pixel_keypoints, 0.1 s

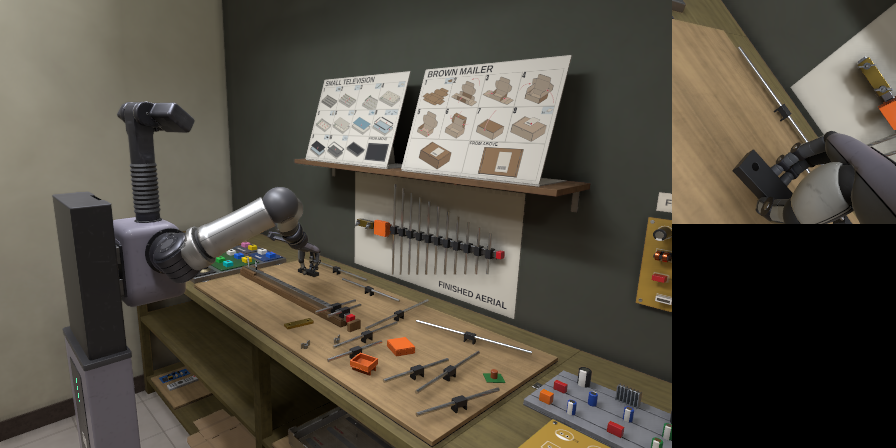R -91 155 1562, 1 97 23, 70 -18 69, 19, tips 12 22 105, 20 53 105, 5 54 105, -8 34 50. Base. Camera 572, 0 -98 -22

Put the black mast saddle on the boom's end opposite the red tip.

R458489505457541508462539501t501516495i499492497m500494497r500501499 B500500500
